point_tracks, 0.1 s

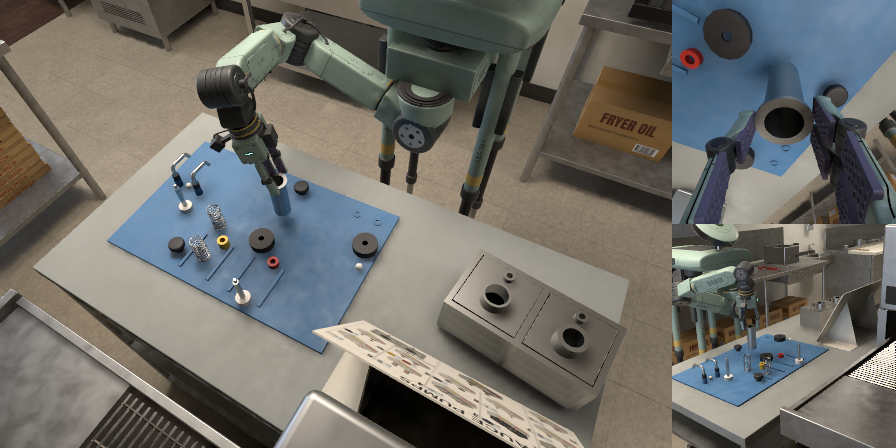R -134 -100 972, 26 57 78, 0 -81 59, 48. Base. Camera 1774, -5 -59 -81
0: (251.0, 137.5, 0.878)
1: (271.9, 189.0, 0.952)
2: (274.5, 165.6, 0.992)
base: (0.000, 0.000, 0.000)

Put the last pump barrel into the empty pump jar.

0: (254.5, 136.4, 0.868)
1: (275.5, 186.8, 0.945)
2: (277.7, 166.6, 0.979)
